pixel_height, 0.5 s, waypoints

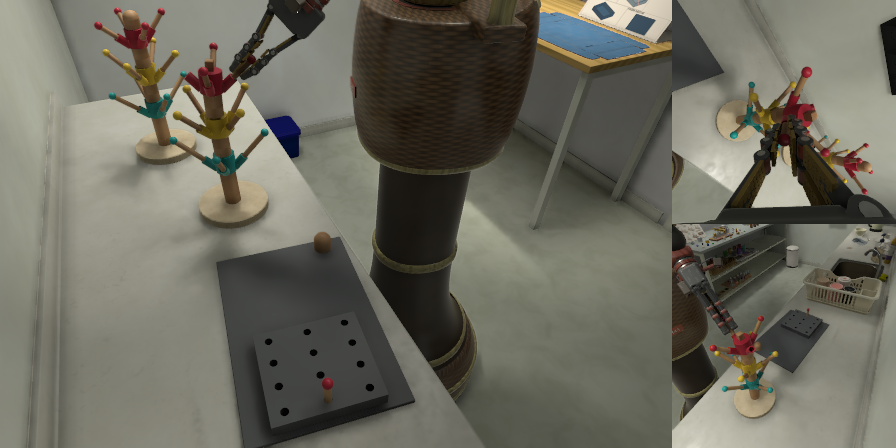R -181 355 889, -72 68 -12, -69 -69 22, 12. Base. Camera 697, 0 65 76, 100 1 0

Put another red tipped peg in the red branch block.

R240069335602412514488 B500500500
